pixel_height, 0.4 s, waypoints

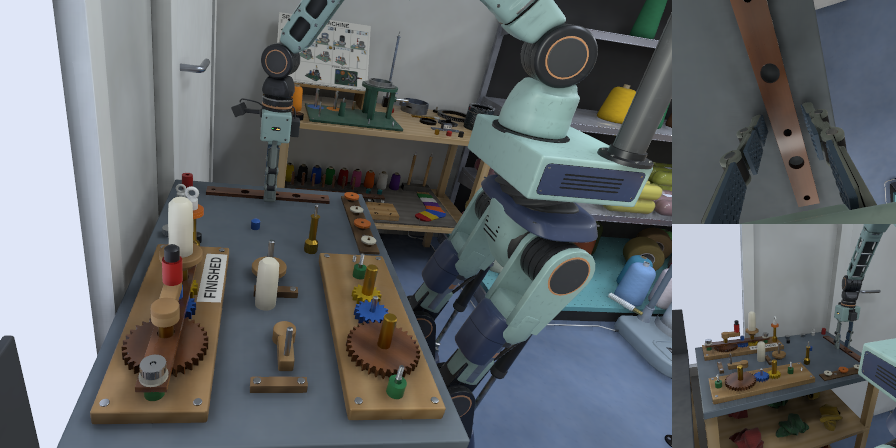R -90 423 961, 0 100 0, -13 0 99, 46. Base. Camera 447, 7 46 89, 99 -15 0

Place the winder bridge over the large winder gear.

R269186024500499500473
